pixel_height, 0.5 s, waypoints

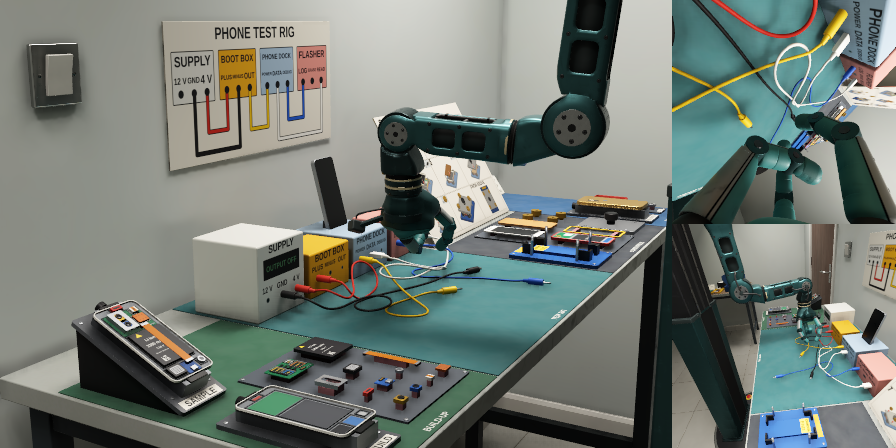R 152 378 1494, 31 72 62, 33 -69 65, 35, tips 0 30 106, 21 12 153, -21 12 153. Base. Camera 454, 0 22 98, 100 1 0

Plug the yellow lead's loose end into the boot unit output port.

R444260059500574500499t500500500i500500500m500500500
